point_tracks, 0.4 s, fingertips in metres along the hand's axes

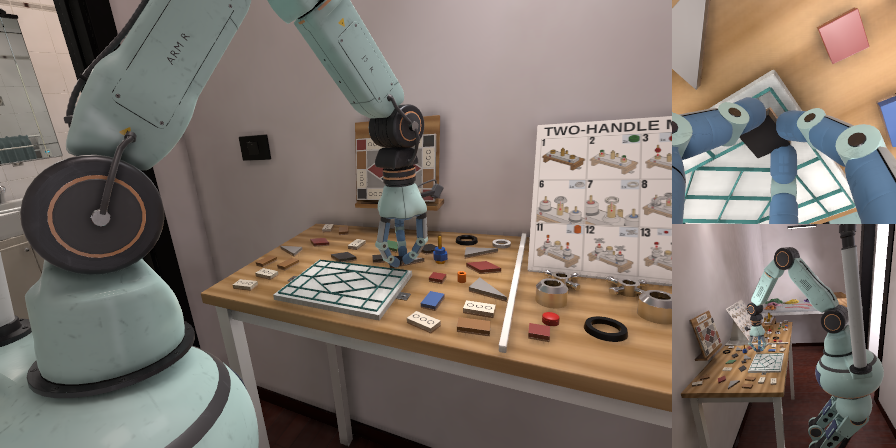R 136 65 728, 12 94 31, -2 31 -95, 15, tips 0 -22 146, 3 2 145, -19 11 145. Base. Camera 348, -11 -95 -30
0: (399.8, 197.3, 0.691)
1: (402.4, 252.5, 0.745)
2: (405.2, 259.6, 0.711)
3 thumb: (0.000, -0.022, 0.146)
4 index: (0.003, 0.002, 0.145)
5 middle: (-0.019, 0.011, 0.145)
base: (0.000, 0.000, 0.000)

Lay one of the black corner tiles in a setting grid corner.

0: (399.8, 203.7, 0.696)
1: (402.7, 259.5, 0.743)
2: (404.7, 263.7, 0.724)
3 thumb: (0.000, -0.013, 0.143)
4 index: (-0.002, -0.002, 0.142)
5 middle: (-0.009, 0.002, 0.140)
